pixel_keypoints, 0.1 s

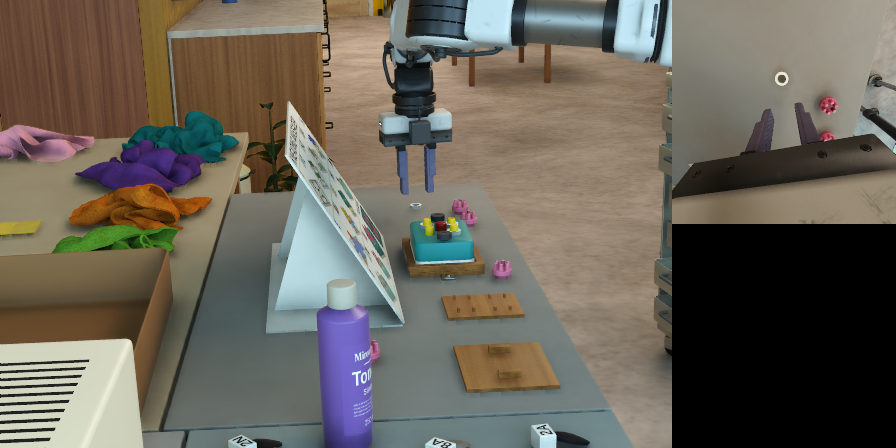R 132 -63 1745, 5 96 28, 99 -9 13, 30. Base. Camera 497, -4 -96 -29

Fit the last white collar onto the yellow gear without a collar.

R576341520563448520592444520 B500500500
